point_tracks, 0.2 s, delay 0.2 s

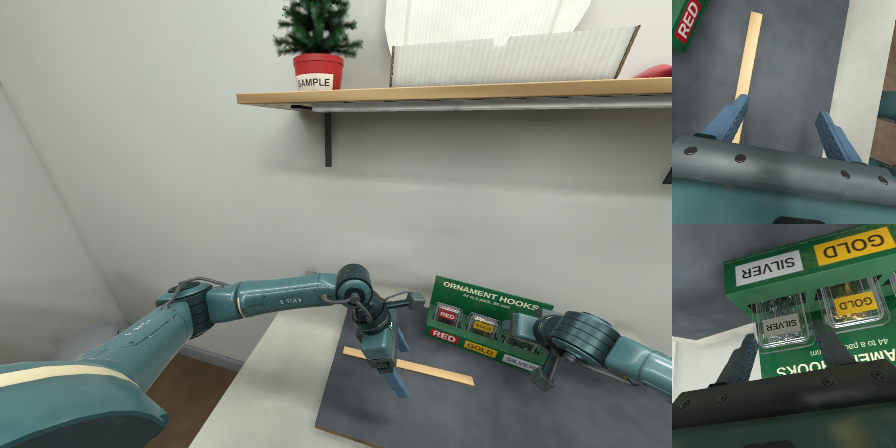R 446 253 525, 32 38 87, -90 -18 40, 68. L 132 285 447, 48 84 24, -27 40 -87, 82. Base. Camera 548, 0 -91 -41
0: (552.5, 333.8, 0.420)
1: (549.5, 338.2, 0.507)
2: (503.0, 324.4, 0.542)
10: (374.7, 321.0, 0.419)
11: (400.6, 392.8, 0.403)
12: (401.5, 343.3, 0.492)
base: (0.000, 0.000, 0.000)

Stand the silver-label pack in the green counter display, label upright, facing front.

0: (551.2, 336.4, 0.423)
1: (552.7, 341.6, 0.507)
2: (498.6, 325.3, 0.548)
